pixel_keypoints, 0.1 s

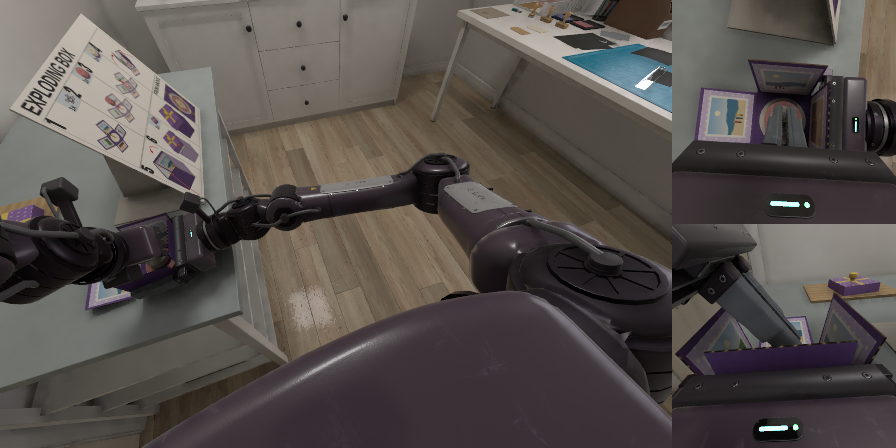R -355 72 455, -91 39 -11, -39 -75 53, 110. L -334 49 445, -21 7 97, 92 -31 22, 4. Base. Camera 456, 0 -57 -82

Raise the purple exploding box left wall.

R366520497302606498305518498 L271546512322538508311542511 B500500500
